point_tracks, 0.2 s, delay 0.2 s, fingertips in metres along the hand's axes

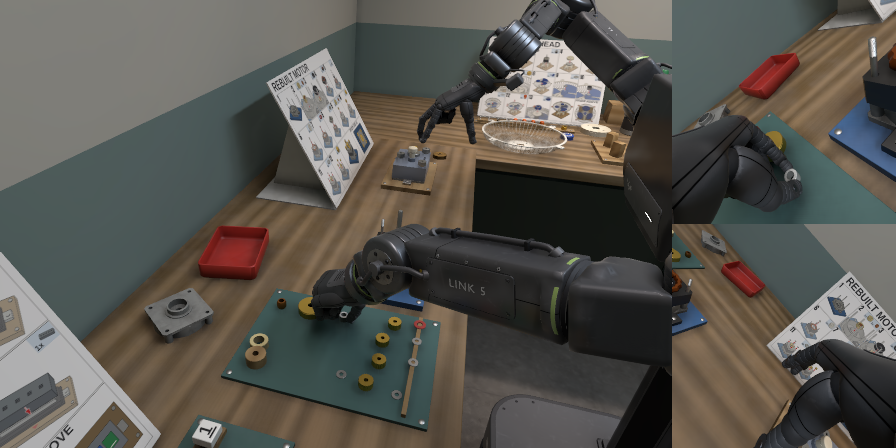R 225 -173 903, -2 86 51, -99 -7 8, 81, tips 13 -11 103, 20 88 105, 6 90 105, -8 34 56, -18 33 50. L 11 136 677, 8 75 66, 87 28 -42, 3, tips 13 -28 104, 13 -50 105, 5 -37 61, -8 -34 55, -18 -33 50. Base. Camera 482, 2 -86 -51
0: (455.8, 76.1, 0.842)
1: (471.9, 138.6, 0.899)
2: (421.3, 135.9, 0.907)
3 thumb: (0.013, -0.011, 0.103)
4 index: (0.020, 0.088, 0.105)
5 middle: (0.006, 0.090, 0.105)
6 ring: (-0.008, 0.034, 0.056)
7 little: (-0.018, 0.033, 0.050)
10: (336.2, 257.8, 0.598)
11: (349.0, 316.0, 0.672)
12: (335.8, 310.6, 0.681)
13 thumb: (0.013, -0.028, 0.104)
14 index: (0.013, -0.050, 0.105)
15 middle: (0.005, -0.037, 0.061)
16 ring: (-0.008, -0.034, 0.055)
17 little: (-0.018, -0.033, 0.050)
base: (0.000, 0.000, 0.000)

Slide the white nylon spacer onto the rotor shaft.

4 index: (0.020, 0.089, 0.104)
7 little: (-0.018, 0.033, 0.049)
10: (336.2, 257.8, 0.598)
11: (348.2, 315.7, 0.672)
12: (336.6, 310.9, 0.681)
13 thumb: (0.013, -0.035, 0.102)
14 index: (0.014, -0.045, 0.103)
15 middle: (0.005, -0.037, 0.056)
16 ring: (-0.008, -0.034, 0.052)
17 little: (-0.017, -0.033, 0.047)
